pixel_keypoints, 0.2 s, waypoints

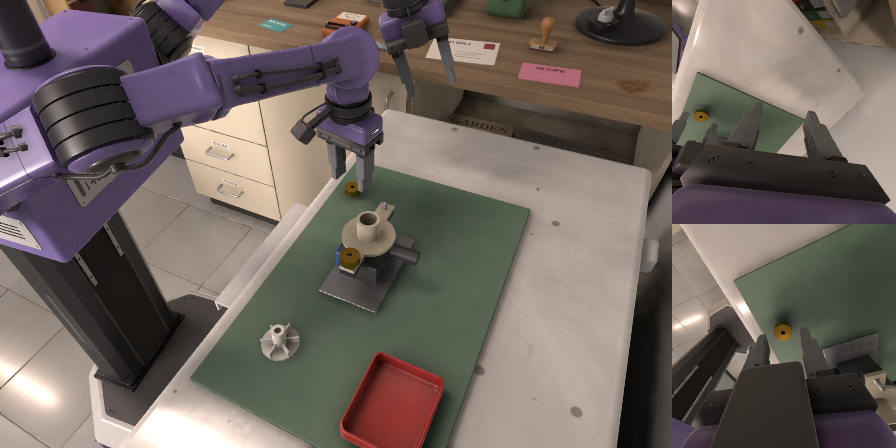R 26 -82 821, 6 70 71, 78 42 -47, 44. L 155 -235 801, 38 72 58, 92 -25 -29, 57. Camera 582, -5 -70 -71

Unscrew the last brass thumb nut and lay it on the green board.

R511305424500394437528420428 L571179500
